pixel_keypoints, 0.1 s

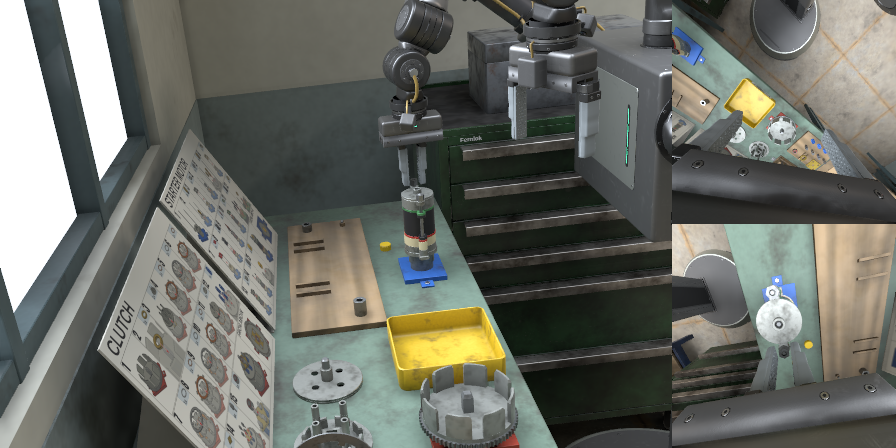R 147 -87 1494, 10 92 39, -99 14 -7, 19. L 286 -114 1051, 10 92 39, 52 28 -80, 110. Base. Camera 1490, -10 -92 -39

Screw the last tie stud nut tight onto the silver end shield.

R572338501583425506569434494 L713235500 B500500500
